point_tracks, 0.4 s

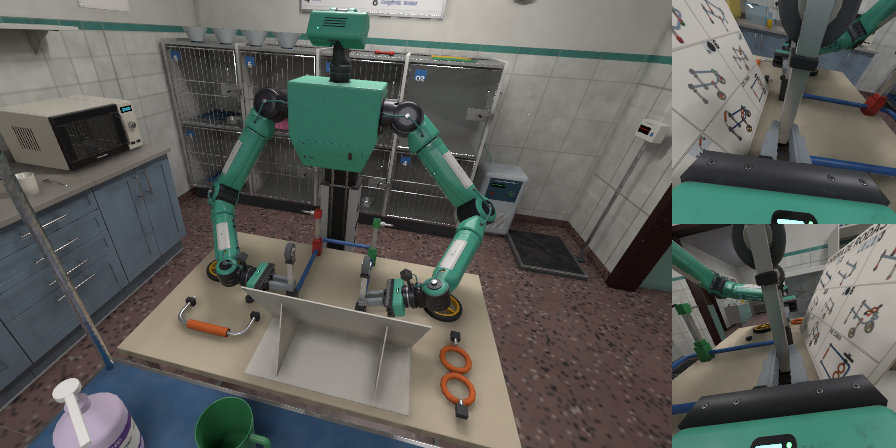R -139 188 951, 97 16 -16, -22 50 -84, 15. L 81 222 914, -94 14 32, 22 -50 84, 15. Base. Camera 761, 5 -85 -52
0: (253.6, 276.7, 0.971)
1: (291.8, 280.1, 0.966)
2: (287.9, 287.7, 0.936)
10: (403.1, 295.5, 0.875)
11: (363.1, 294.1, 0.929)
12: (361.4, 302.4, 0.899)
base: (0.000, 0.000, 0.000)

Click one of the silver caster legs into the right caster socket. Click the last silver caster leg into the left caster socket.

0: (253.5, 277.3, 0.973)
1: (290.8, 282.5, 0.962)
2: (288.5, 286.8, 0.945)
10: (402.8, 295.9, 0.876)
11: (362.6, 296.3, 0.923)
12: (361.6, 301.1, 0.906)
